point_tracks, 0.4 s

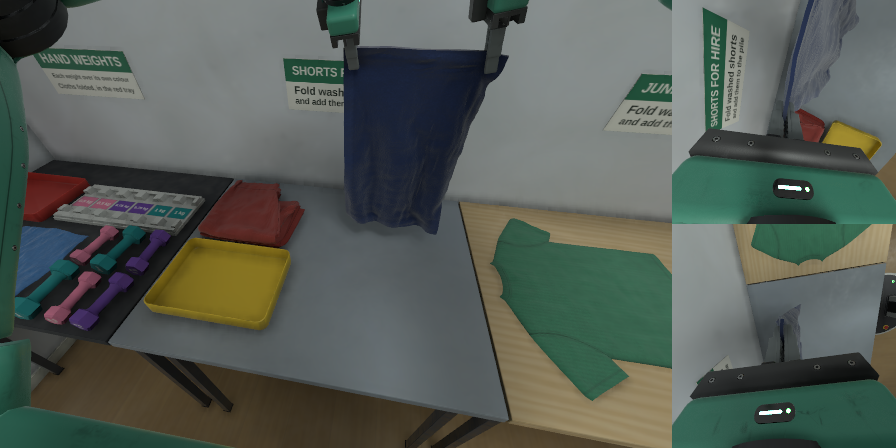R 289 -299 515, 22 67 71, -12 74 -66, 3. L 35 -324 544, 20 33 92, -6 94 -32, 3. Base. Head 9 43. Camera 1453, 0 -73 -69
0: (503.4, -19.5, 0.430)
1: (487.8, 61.3, 0.523)
2: (490.8, 65.7, 0.508)
10: (341.8, -7.4, 0.433)
11: (352.2, 63.8, 0.540)
12: (352.7, 55.1, 0.547)
base: (0.000, 0.000, 0.000)
head: (0.149, 0.753)

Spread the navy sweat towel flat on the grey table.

0: (496.8, -8.2, 0.465)
1: (481.7, 61.2, 0.567)
2: (483.7, 66.3, 0.556)
10: (344.6, 0.3, 0.478)
11: (354.0, 63.0, 0.587)
12: (354.3, 55.8, 0.593)
